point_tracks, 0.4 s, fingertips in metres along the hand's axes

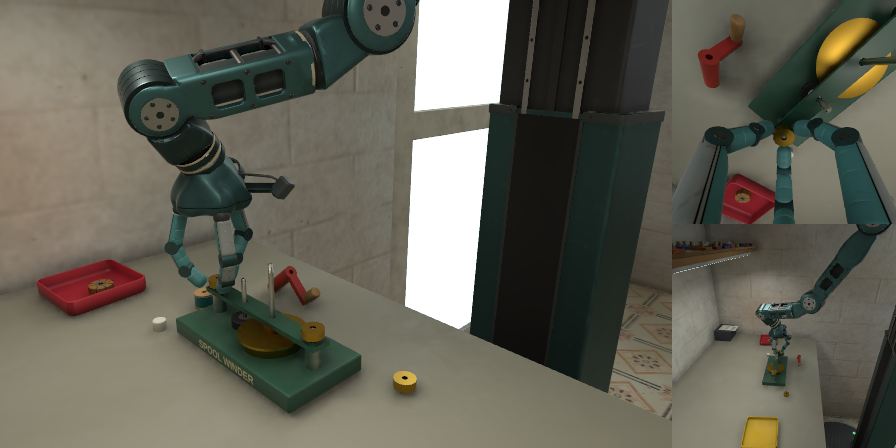R -156 69 657, 0 95 31, -51 27 -82, 29, tips 0 -22 152, 19 11 152, -20 12 152. Base. Camera 340, 0 -95 -31
0: (209.3, 186.4, 0.620)
1: (229.4, 269.0, 0.677)
2: (203.3, 281.9, 0.637)
3 thumb: (0.000, -0.022, 0.152)
4 index: (0.019, 0.011, 0.152)
5 middle: (-0.020, 0.012, 0.152)
base: (0.000, 0.000, 0.000)

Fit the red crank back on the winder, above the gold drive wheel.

0: (208.8, 182.9, 0.619)
1: (227.7, 265.1, 0.678)
2: (204.0, 279.7, 0.633)
3 thumb: (0.000, -0.024, 0.152)
4 index: (0.021, 0.012, 0.152)
5 middle: (-0.021, 0.012, 0.152)
